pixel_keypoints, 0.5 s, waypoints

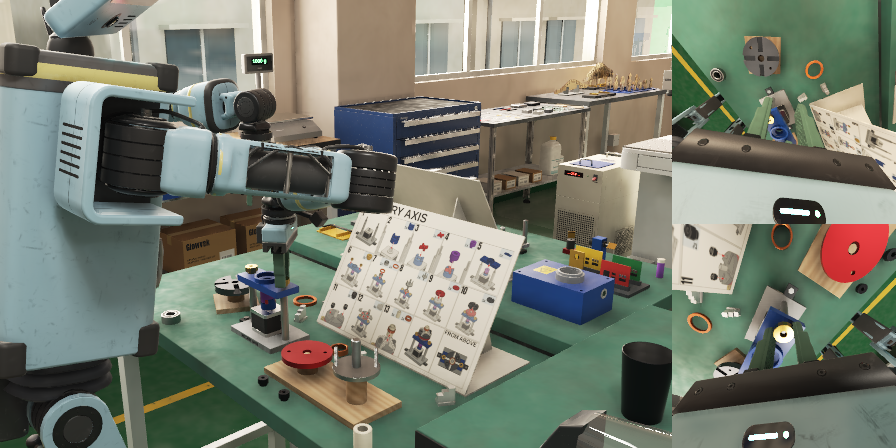R -108 109 1401, 2 96 29, -14 29 -95, 26. L -171 -55 1555, 1 96 29, 100 -2 3, 33. Base. Camera 643, -2 -96 -28

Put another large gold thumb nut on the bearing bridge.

R444494501452578488442581514 L421383500 B500500500
